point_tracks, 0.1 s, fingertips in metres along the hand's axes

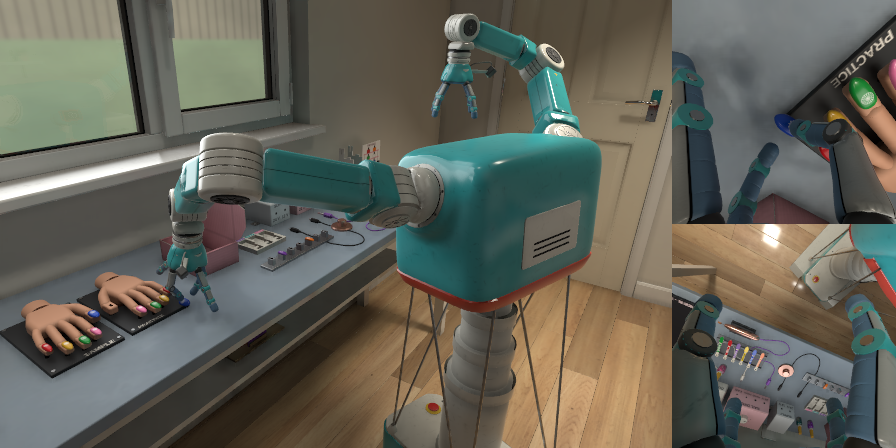R 328 -315 1285, -1 93 38, -82 21 -53, 126, tips 0 -73 123, 72 0 123, 0 72 123, -72 0 123. L -331 153 1023, -14 90 41, -57 26 -78, 19, tips 0 16 123, 90 0 114, 0 -16 123, -96 0 108. Base. Camera 560, 0 -93 -37
0: (457.1, 64.6, 1.240)
1: (469.9, 108.0, 1.324)
2: (434.0, 112.2, 1.246)
3 thumb: (0.000, -0.073, 0.123)
4 index: (0.072, 0.000, 0.123)
5 middle: (0.000, 0.072, 0.123)
6 ring: (-0.072, 0.000, 0.123)
10: (186.5, 244.5, 0.973)
11: (178.7, 295.5, 1.008)
12: (193.1, 288.9, 1.038)
13 thumb: (0.000, 0.016, 0.123)
14 index: (0.090, 0.000, 0.114)
15 middle: (0.000, -0.016, 0.123)
16 ring: (-0.096, 0.000, 0.108)
base: (0.000, 0.000, 0.000)

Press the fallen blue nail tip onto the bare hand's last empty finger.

0: (457.0, 64.7, 1.240)
1: (469.9, 108.1, 1.324)
2: (433.9, 112.2, 1.247)
10: (187.3, 244.2, 0.976)
11: (179.3, 295.1, 1.011)
12: (193.8, 288.4, 1.041)
14 index: (0.094, 0.000, 0.110)
15 middle: (0.000, -0.016, 0.124)
